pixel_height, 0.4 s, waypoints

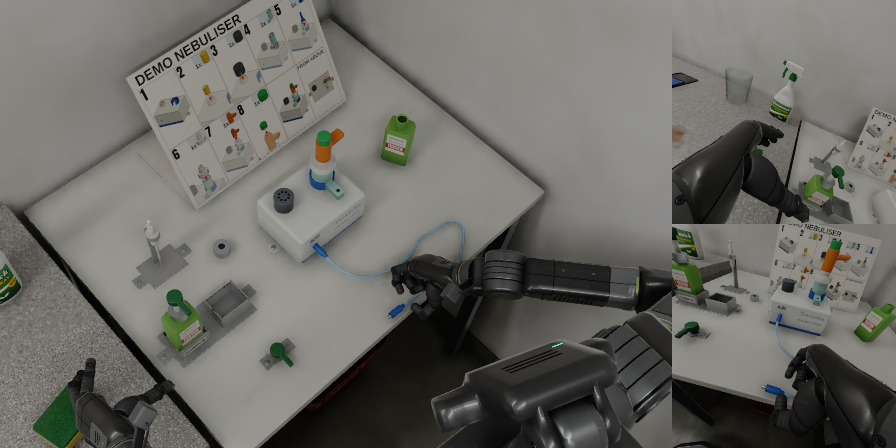R 186 1284 619, -35 91 -24, -59 -1 81, 14, tips 17 26 106, 17 68 108, 6 43 74, -10 40 66, -22 39 59. L -250 1090 397, 19 57 80, 97 0 -23, 96, tips 15 12 123, 21 -106 124, 4 -106 125, -13 -107 122, -28 -104 102. Base. Camera 1322, 4 85 52, 100 -5 0

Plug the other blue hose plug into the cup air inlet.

R398308010499491500495t501505498i501495498m500500500r500500498l500500499 L127377232500500500500 B500500500
